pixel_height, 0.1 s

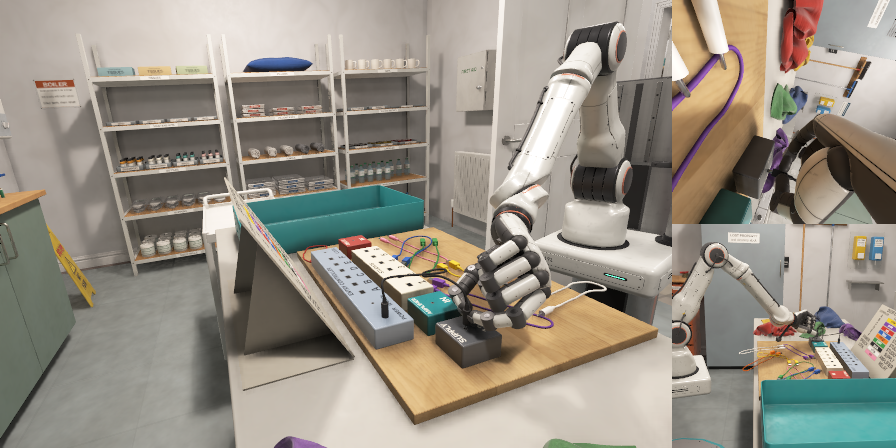R 175 302 489, -85 43 -30, 31 -4 -95, 0, tips 25 51 155, 28 77 157, 10 64 89, -15 61 79, -32 60 72. Base. Camera 388, -2 29 96, 100 6 0

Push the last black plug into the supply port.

R463317081500500500500t501510495i500490494m500500499r500500499l501500500
